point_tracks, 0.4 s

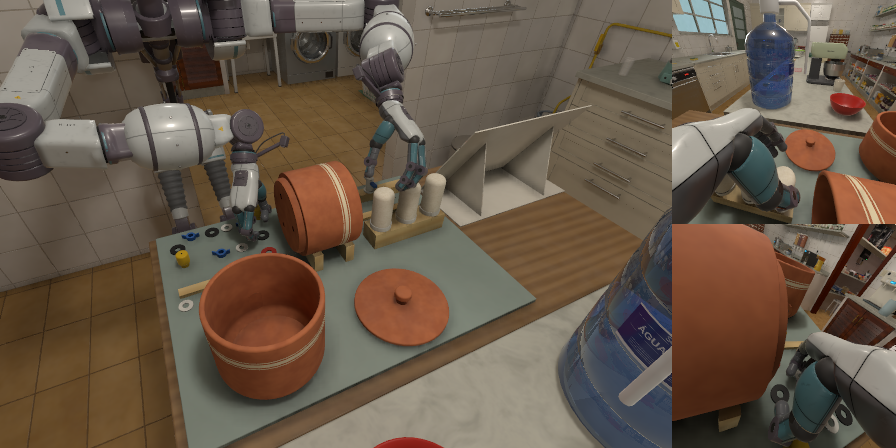R -194 13 944, 15 78 61, -20 63 -75, 28, tips 24 24 134, 25 92 136, 9 54 92. L 114 -108 840, -34 92 21, -79 -40 46, 63, tips 21 -16 154, 30 -100 155, 6 -100 155. Base. Camera 656, 2 -77 -64
0: (245.0, 189.2, 0.871)
1: (262.5, 222.4, 0.962)
2: (255.8, 234.4, 0.926)
3: (0.024, 0.024, 0.134)
4: (0.025, 0.092, 0.136)
5: (0.009, 0.054, 0.092)
10: (405.5, 124.0, 0.815)
11: (370.0, 169.1, 0.859)
12: (401.2, 181.7, 0.820)
13: (0.021, -0.016, 0.154)
14: (0.030, -0.100, 0.155)
15: (0.006, -0.100, 0.155)
base: (0.000, 0.000, 0.000)

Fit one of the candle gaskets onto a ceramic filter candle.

0: (245.6, 192.4, 0.876)
1: (262.9, 225.1, 0.967)
2: (256.3, 237.2, 0.931)
3: (0.024, 0.025, 0.134)
10: (405.6, 123.9, 0.814)
11: (369.9, 169.1, 0.859)
12: (401.3, 181.7, 0.820)
13: (0.022, -0.016, 0.154)
14: (0.030, -0.101, 0.155)
15: (0.006, -0.100, 0.154)
